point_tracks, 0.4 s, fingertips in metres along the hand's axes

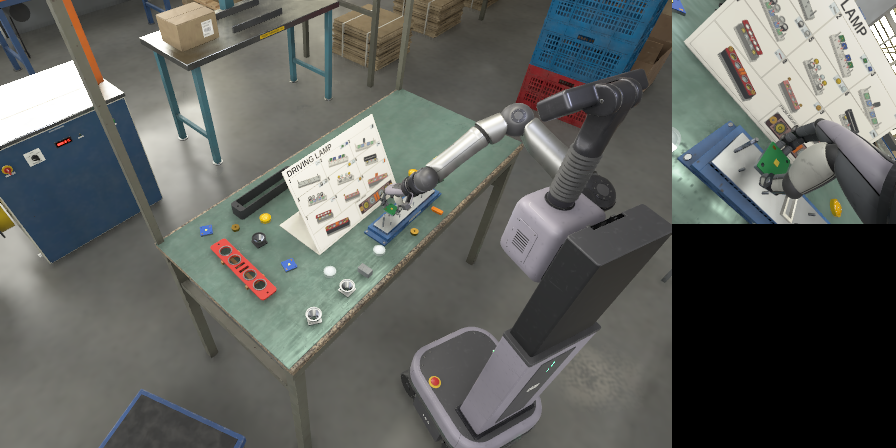R 181 -53 1445, -1 68 73, -73 -50 46, 34, tips 12 13 104, 19 60 105, 5 60 105, -9 36 47. Base. Camera 1915, 1 -68 -74
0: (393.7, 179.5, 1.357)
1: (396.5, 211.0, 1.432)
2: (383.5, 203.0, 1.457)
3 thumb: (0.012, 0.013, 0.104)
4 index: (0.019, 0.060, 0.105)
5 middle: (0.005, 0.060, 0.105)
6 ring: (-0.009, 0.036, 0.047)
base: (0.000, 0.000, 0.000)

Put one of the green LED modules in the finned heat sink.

0: (392.6, 185.4, 1.372)
1: (393.3, 214.9, 1.452)
2: (383.9, 209.0, 1.469)
3 thumb: (0.014, 0.039, 0.098)
4 index: (0.018, 0.046, 0.102)
5 middle: (0.005, 0.048, 0.100)
6 ring: (-0.008, 0.036, 0.047)
